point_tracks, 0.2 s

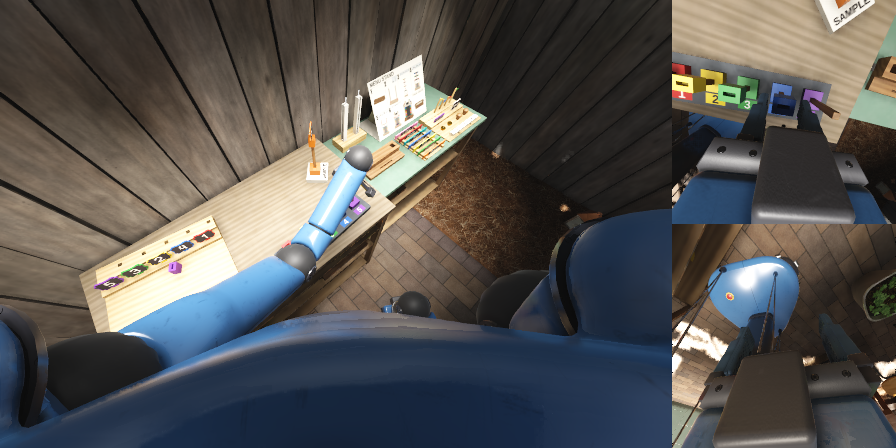R 186 306 736, 0 47 88, 99 -12 7, 94. L 7 -119 812, -24 24 94, 70 -63 34, 44. Base. Camera 1648, 0 -48 -88
0: (401.1, 311.5, 0.630)
1: (374.5, 318.6, 0.732)
2: (408.3, 313.5, 0.740)
10: (346.6, 175.5, 0.699)
11: (343.0, 185.1, 0.823)
12: (330.8, 195.2, 0.801)
base: (0.000, 0.000, 0.000)

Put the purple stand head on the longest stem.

0: (401.0, 311.6, 0.630)
1: (374.5, 318.7, 0.732)
2: (408.3, 313.5, 0.740)
10: (339.8, 174.7, 0.683)
11: (337.4, 184.5, 0.806)
12: (324.5, 194.6, 0.785)
